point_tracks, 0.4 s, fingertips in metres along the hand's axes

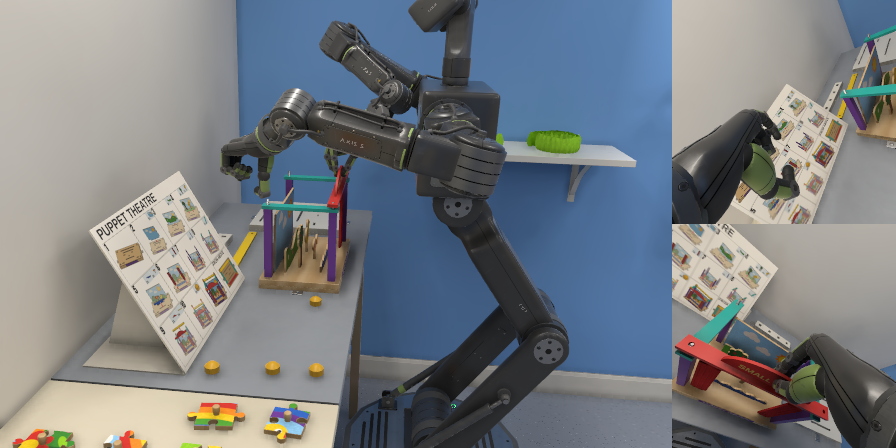R 9 -130 1481, -14 93 34, -98 -19 10, 1, tips 15 37 125, 24 52 126, 6 54 125, -10 42 57, -22 41 52. L -166 -66 1141, -21 85 49, 65 49 -57, 26, tips 16 -18 107, 16 -76 108, 6 -43 74, -10 -40 66, -21 -39 59. Base. Camera 1413, 2 -95 -32
0: (345.9, 121.3, 1.440)
1: (342.9, 170.5, 1.480)
2: (334.5, 168.9, 1.482)
3 thumb: (0.015, 0.037, 0.125)
4 index: (0.024, 0.052, 0.126)
5 middle: (0.006, 0.054, 0.125)
6 ring: (-0.010, 0.042, 0.057)
7 little: (-0.022, 0.041, 0.052)
10: (255.9, 129.3, 1.082)
11: (253.9, 193.8, 1.128)
12: (239.8, 182.5, 1.154)
13 thumb: (0.016, -0.018, 0.107)
14 index: (0.016, -0.076, 0.108)
15 middle: (0.006, -0.043, 0.074)
16 ring: (-0.010, -0.040, 0.066)
17 little: (-0.021, -0.039, 0.059)
base: (0.000, 0.000, 0.000)

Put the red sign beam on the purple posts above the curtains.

0: (346.2, 122.1, 1.443)
1: (343.1, 171.3, 1.481)
2: (334.9, 169.8, 1.484)
3 thumb: (0.017, 0.045, 0.122)
4 index: (0.023, 0.047, 0.125)
5 middle: (0.006, 0.050, 0.124)
6 ring: (-0.010, 0.042, 0.058)
7 little: (-0.021, 0.041, 0.052)
10: (256.0, 129.3, 1.082)
11: (254.0, 193.9, 1.127)
12: (239.8, 182.5, 1.154)
13 thumb: (0.016, -0.018, 0.106)
15 middle: (0.006, -0.044, 0.074)
16 ring: (-0.010, -0.040, 0.065)
17 little: (-0.021, -0.039, 0.060)
